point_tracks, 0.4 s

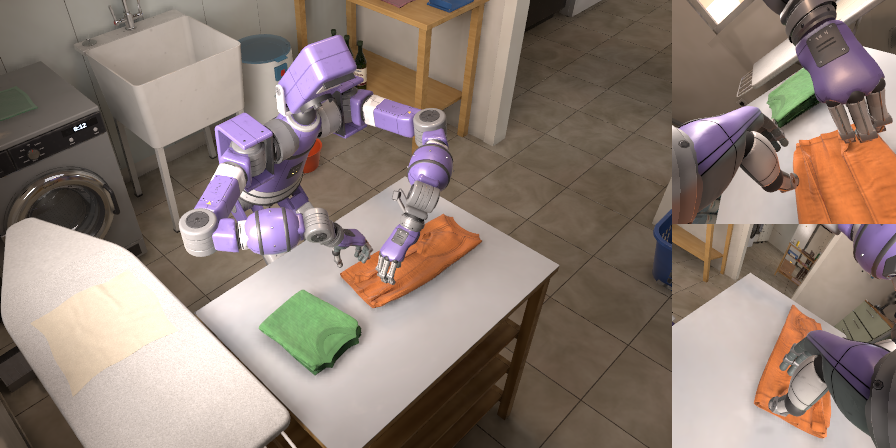R 37 98 1700, 3 74 68, 84 -39 38, 44, tips 15 17 124, 21 76 125, 4 77 125, -13 77 121. L 148 123 1622, 3 74 67, 65 -52 55, 45, tips 15 -17 124, 21 -77 125, 4 -77 125, -13 -77 122. Base. Camera 2102, -3 -74 -67
0: (347.5, 226.6, 1.619)
1: (338.7, 262.7, 1.688)
2: (357.7, 253.3, 1.712)
3: (0.015, 0.017, 0.124)
4: (0.021, 0.076, 0.125)
5: (0.004, 0.077, 0.125)
6: (-0.013, 0.077, 0.121)
10: (391.9, 236.5, 1.541)
11: (397.6, 262.3, 1.640)
12: (383.1, 275.9, 1.604)
13: (0.015, -0.017, 0.124)
14: (0.021, -0.077, 0.125)
15: (0.004, -0.077, 0.125)
16: (-0.013, -0.077, 0.122)
base: (0.000, 0.000, 0.000)

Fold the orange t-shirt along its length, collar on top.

0: (347.7, 229.4, 1.626)
1: (339.0, 265.2, 1.695)
2: (357.7, 255.9, 1.719)
5: (0.004, 0.076, 0.125)
10: (384.1, 249.3, 1.546)
11: (391.3, 275.0, 1.642)
12: (374.6, 287.5, 1.610)
14: (0.021, -0.076, 0.125)
